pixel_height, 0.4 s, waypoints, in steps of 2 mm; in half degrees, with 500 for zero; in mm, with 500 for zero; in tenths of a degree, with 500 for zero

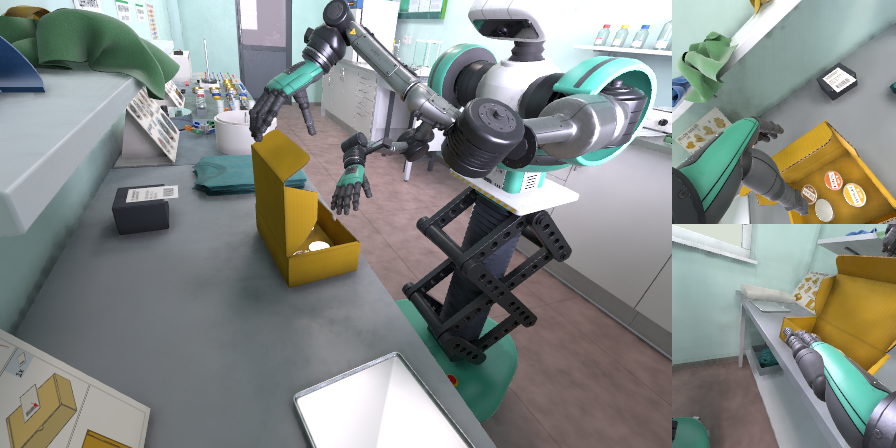R 108 423 809, 31 86 -40, -39 -27 -88, 29, tips 56 104 75, 27 143 97, 5 153 102, -18 145 98, -40 123 85. L -91 184 680, 0 100 0, 90 0 44, 96, tips 15 12 123, 21 -106 124, 4 -106 125, -13 -107 122, -28 -104 102. Base. Camera 1244, 3 50 87, 100 -7 0

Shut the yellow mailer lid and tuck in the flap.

R358223391500500500499t500500501i500500500m500500500r500501499l500500500 L282140520504500492500t500500500i500500500m500500500r500500499l500500500 B500500500
